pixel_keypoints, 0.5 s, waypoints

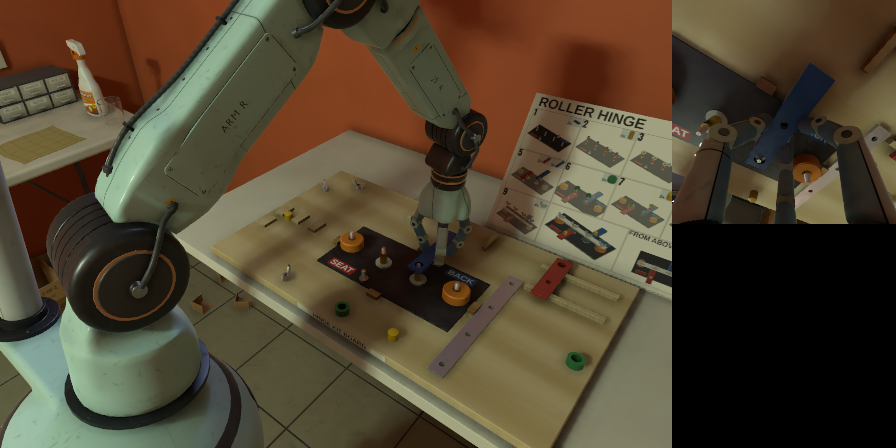R 192 49 939, 0 81 59, 77 38 -52, 34, tips 0 -24 149, 19 17 147, -21 16 147. Base. Camera 650, -4 -82 -57

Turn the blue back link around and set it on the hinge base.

R607463505590535500608548509t500516493i498490498m503489497 B500500500
